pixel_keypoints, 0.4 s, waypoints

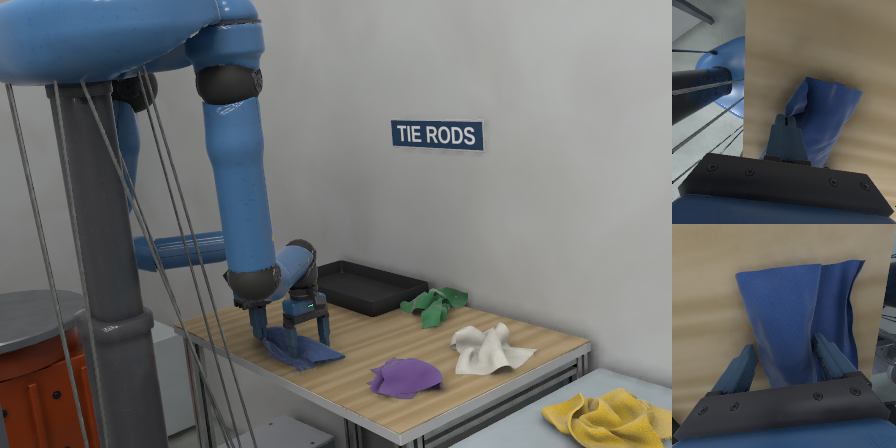R -63 288 1837, 9 97 22, -79 21 -57, 79. L -183 261 1885, 10 97 22, 80 -21 57, 2. Base. Camera 1544, -9 -97 -22

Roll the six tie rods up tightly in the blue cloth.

R465610498486674497455691500 L418581499428649500418654498
